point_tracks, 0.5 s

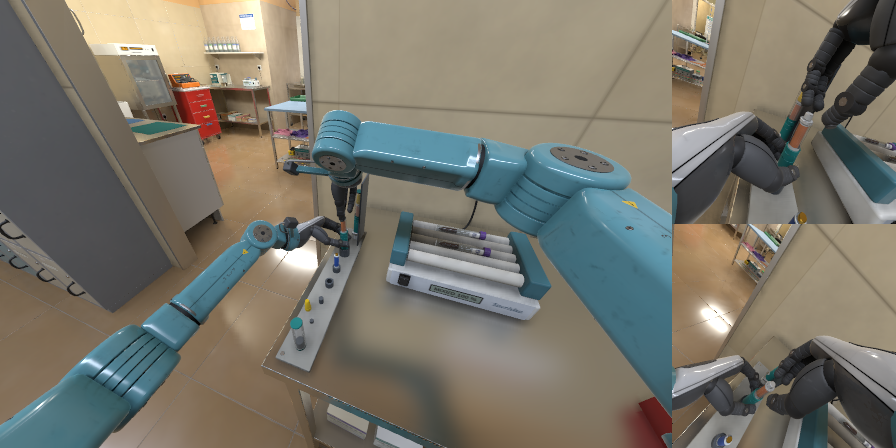R 20 -30 536, 0 79 61, 31 -58 75, 24, tips 15 27 124, 24 66 125, 7 66 125. L 25 43 598, 90 42 14, -15 59 -79, 11, tips 16 -33 123, 21 -57 125, 5 -62 125. Base. Head -10 36. Camera 449, 0 -80 -59
0: (345.1, 162.4, 0.462)
1: (340.9, 215.4, 0.520)
2: (346.0, 205.5, 0.552)
3: (0.015, 0.027, 0.124)
4: (0.024, 0.066, 0.125)
5: (0.007, 0.066, 0.125)
10: (303.0, 220.2, 0.581)
11: (343.6, 242.9, 0.585)
12: (344.9, 235.4, 0.610)
13: (0.016, -0.033, 0.123)
14: (0.021, -0.057, 0.125)
15: (0.005, -0.062, 0.125)
base: (0.000, 0.000, 0.000)
head: (-0.173, 0.637)

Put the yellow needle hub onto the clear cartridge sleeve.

0: (345.3, 177.2, 0.401)
1: (339.1, 230.3, 0.474)
2: (338.8, 215.7, 0.503)
3: (0.015, 0.028, 0.125)
4: (0.024, 0.066, 0.126)
10: (300.9, 220.3, 0.581)
11: (341.7, 241.5, 0.591)
12: (342.6, 236.7, 0.607)
13: (0.016, -0.041, 0.121)
14: (0.020, -0.051, 0.122)
15: (0.005, -0.055, 0.122)
